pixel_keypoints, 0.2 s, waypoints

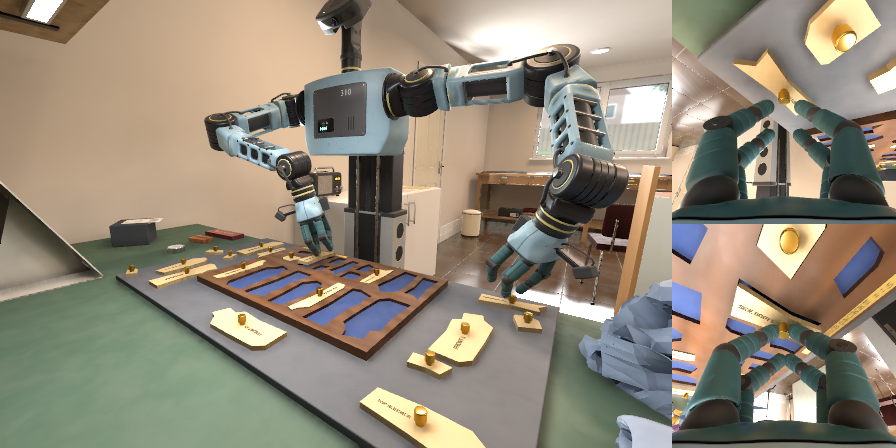R -34 62 787, 32 93 16, 13 -21 97, 7, tips 18 -12 130, 19 12 131, -19 7 129, -19 -5 129. L 323 109 572, -17 78 61, -93 7 -36, 20, tips 19 18 131, 19 -18 131, -19 -18 131, -19 19 131. Base. Camera 281, 0 -98 -20

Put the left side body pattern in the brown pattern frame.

R471474500485540507486537497t500510496i500484493m500490496r500510495 L706524504i500499500m500500500r500500500 B500500500
